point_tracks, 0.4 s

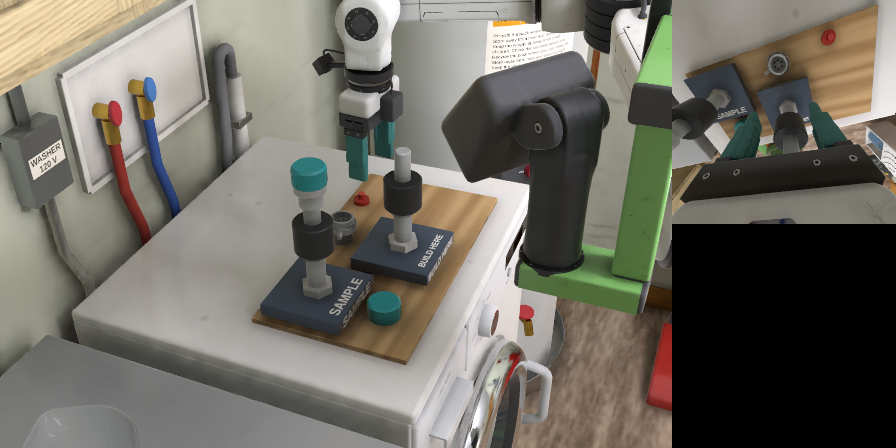R 53 -96 1268, 5 83 55, 52 -49 70, 68. Base. Camera 799, -5 -83 -56
0: (368.5, 84.9, 1.201)
1: (355.9, 172.2, 1.237)
2: (384.4, 146.4, 1.298)
base: (0.000, 0.000, 0.000)

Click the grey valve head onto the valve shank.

0: (337.8, 122.3, 1.263)
1: (318.1, 200.5, 1.309)
2: (363.2, 181.7, 1.350)
